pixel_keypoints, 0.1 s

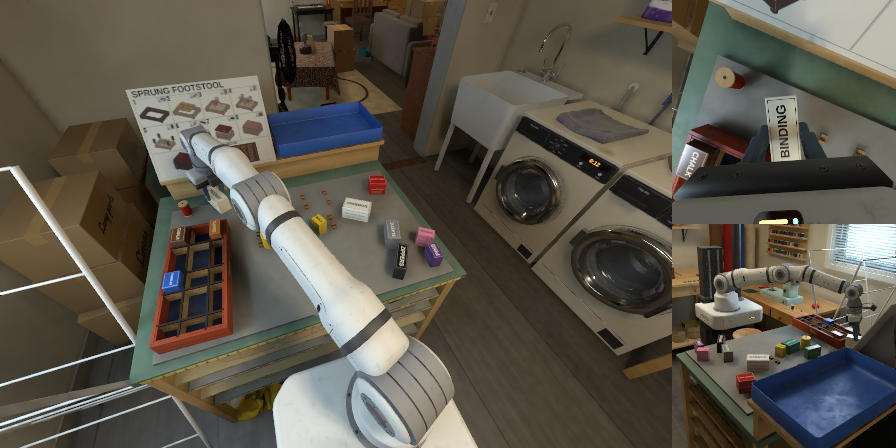R -422 -108 920, -15 56 81, 69 -53 49, 42. Base. Camera 715, 0 -68 -73

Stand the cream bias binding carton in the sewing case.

R361412449363456459379445453 B500500500
